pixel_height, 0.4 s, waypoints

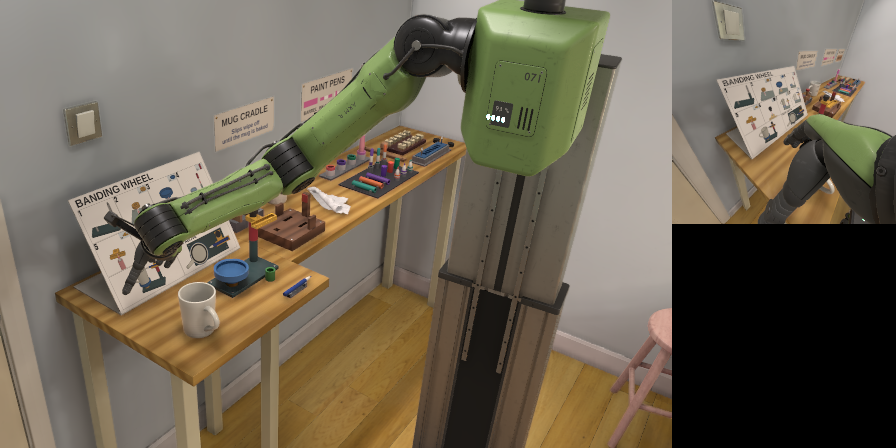R -344 678 1033, -45 89 9, 20 0 98, 96, tips 15 -13 123, 21 101 126, 4 106 125, -13 107 122. Base. Camera 892, 2 47 88, 100 -5 0

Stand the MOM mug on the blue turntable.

R141272212500500500500t500501500i501504498m500500500r500499500 B426497555
